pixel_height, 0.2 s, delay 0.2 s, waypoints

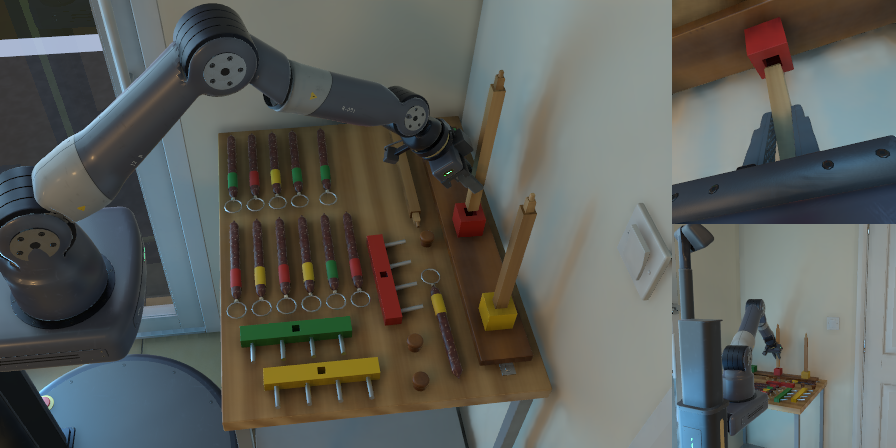R 252 931 921, 64 77 7, -11 0 99, 19. Base. Camera 1078, 1 75 66, 100 -1 0

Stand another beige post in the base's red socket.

R471183137500500500481 B500500500
